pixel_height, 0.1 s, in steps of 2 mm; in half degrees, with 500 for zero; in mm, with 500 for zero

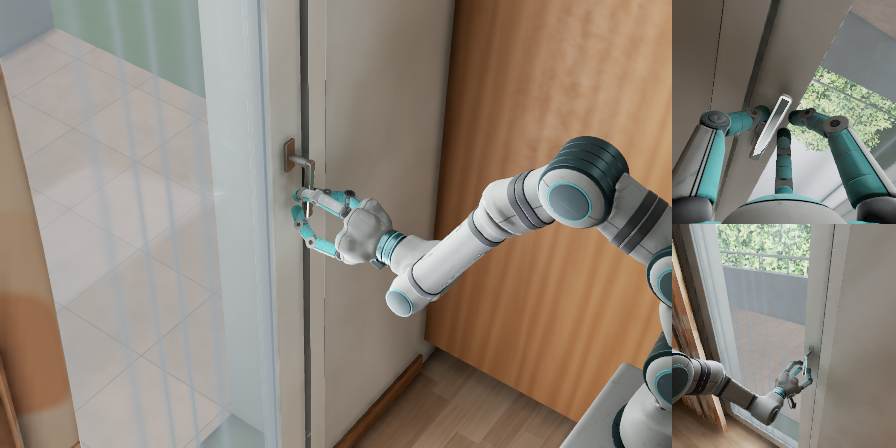R -44 1324 1535, -80 0 60, -60 -12 -79, 27, tips 0 -33 180, 16 9 179, -16 9 179. Camera 2302, 1 67 74, 100 -1 0

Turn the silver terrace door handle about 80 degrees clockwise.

R299204491485499511481t500502499i495497500m505498500
